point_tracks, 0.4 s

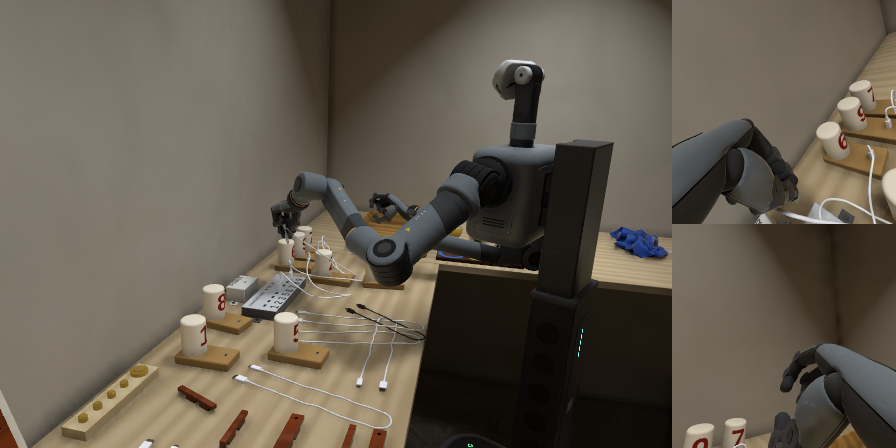R 123 -40 1756, -87 36 34, -17 -86 49, 12, tips 17 26 108, 26 66 109, 6 43 75, -13 40 67. L -146 25 1535, -7 89 46, 69 38 -62, 0, tips 17 -37 124, 24 -48 124, 6 -52 126, -14 -43 56. Base. Camera 607, 3 -96 -26
0: (402.2, 198.2, 1.716)
1: (371.5, 215.3, 1.748)
2: (369.6, 207.5, 1.764)
3: (0.017, 0.026, 0.108)
4: (0.026, 0.066, 0.109)
5: (0.006, 0.043, 0.075)
6: (-0.013, 0.040, 0.067)
10: (288.0, 195.2, 1.480)
11: (288.9, 232.6, 1.529)
12: (284.8, 230.0, 1.541)
13: (0.017, -0.037, 0.124)
14: (0.024, -0.048, 0.124)
15: (0.006, -0.052, 0.126)
16: (-0.014, -0.043, 0.056)
base: (0.000, 0.000, 0.000)

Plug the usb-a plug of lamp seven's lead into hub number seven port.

0: (402.3, 198.2, 1.716)
1: (371.6, 215.3, 1.748)
2: (369.7, 207.5, 1.764)
5: (0.006, 0.044, 0.074)
6: (-0.013, 0.040, 0.066)
10: (288.5, 220.2, 1.464)
11: (284.0, 259.3, 1.495)
12: (280.2, 256.5, 1.509)
13: (0.020, -0.061, 0.115)
14: (0.023, -0.038, 0.120)
15: (0.006, -0.036, 0.118)
16: (-0.013, -0.042, 0.056)
